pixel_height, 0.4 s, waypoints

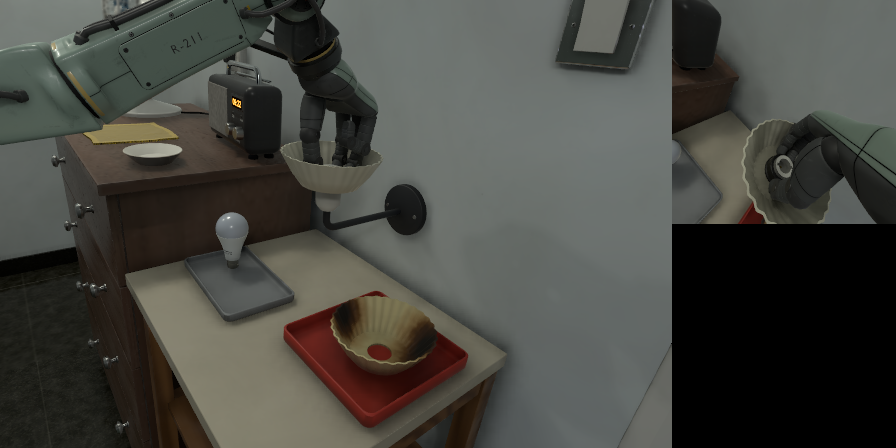R 5 177 602, 0 100 0, 64 0 77, 38, tips 19 28 148, 31 85 149, 8 85 149, -14 50 70. Camera 421, 3 40 91, 100 -9 0

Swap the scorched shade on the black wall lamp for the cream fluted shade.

R329169244499545500485t503524493i498488497m500488496r500501497
